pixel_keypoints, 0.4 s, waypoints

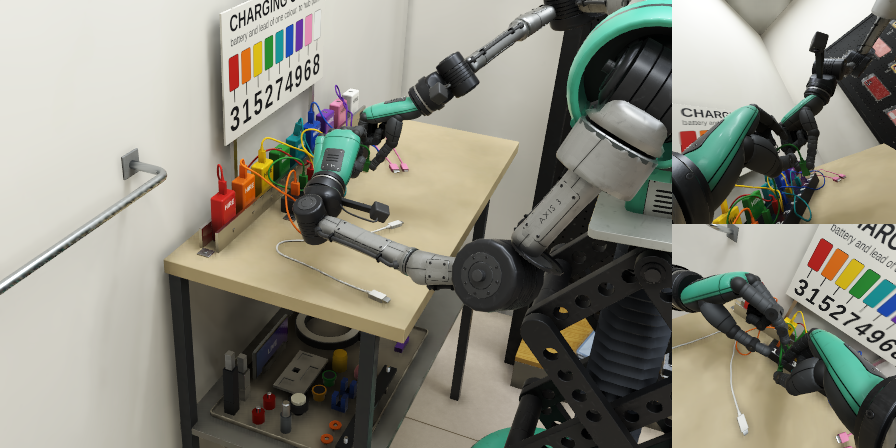R 59 -115 1460, -27 90 33, -94 -32 9, 0, tips 16 37 124, 17 59 125, 7 45 63, -10 43 56, -22 42 51. L 45 -132 1411, 31 -12 94, -6 99 15, 13, tips 15 -27 124, 15 -67 125, 7 -43 74, -10 -40 66, -22 -39 59. Base. Camera 744, 4 -87 -50

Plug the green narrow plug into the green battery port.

R549305503535402501525397501t503525489i504475488m500500500r500500500l501500500 L492386455511410460510378463t500501500i500499500m500500499r500500500l501499500 B500500500
